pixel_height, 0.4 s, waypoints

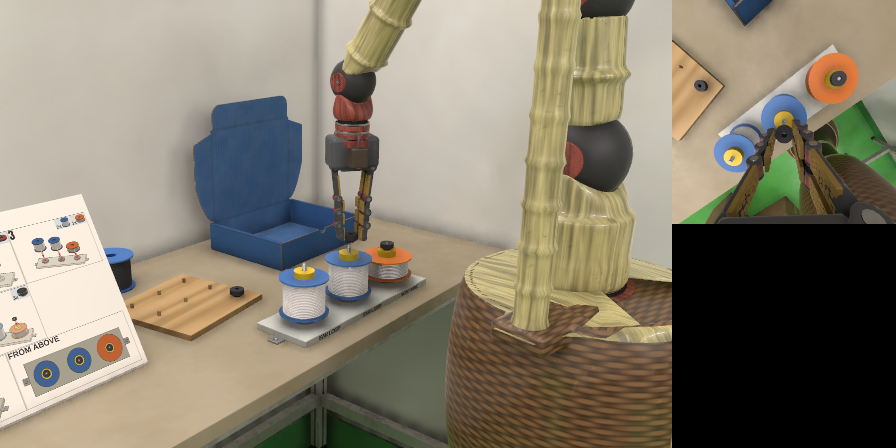R 33 433 1338, 0 100 -1, 96 0 29, 26. Base. Camera 596, 0 30 95, 100 -1 0

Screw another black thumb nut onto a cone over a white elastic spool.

R348228159500500500490 B500500500
